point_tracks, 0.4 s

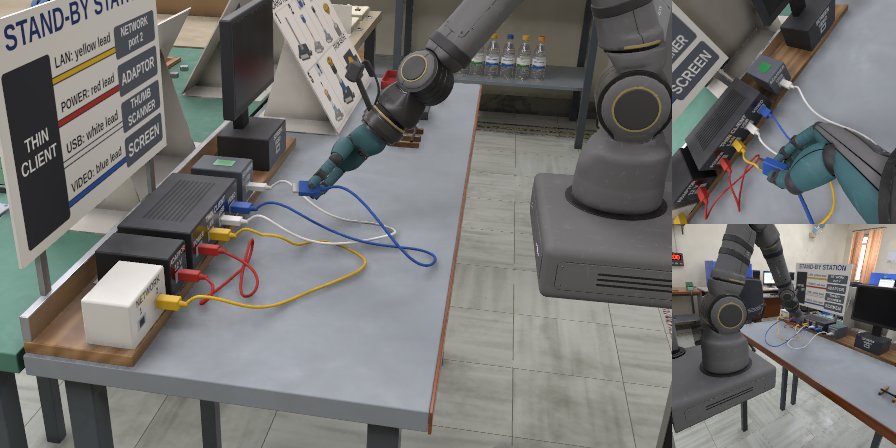R -32 -54 1154, -64 65 -41, -25 33 91, 6, tips 13 30 104, 17 50 105, 3 47 106. Base. Camera 552, 2 -90 -43
0: (365.6, 133.2, 1.203)
1: (314.3, 181.0, 1.142)
2: (310.2, 187.9, 1.166)
3: (0.013, 0.030, 0.104)
4: (0.017, 0.050, 0.105)
5: (0.003, 0.047, 0.106)
base: (0.000, 0.000, 0.000)

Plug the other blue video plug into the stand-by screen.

0: (367.5, 123.2, 1.273)
1: (314.6, 159.9, 1.209)
2: (312.9, 167.7, 1.226)
3: (0.013, 0.041, 0.100)
4: (0.017, 0.044, 0.103)
5: (0.004, 0.042, 0.103)
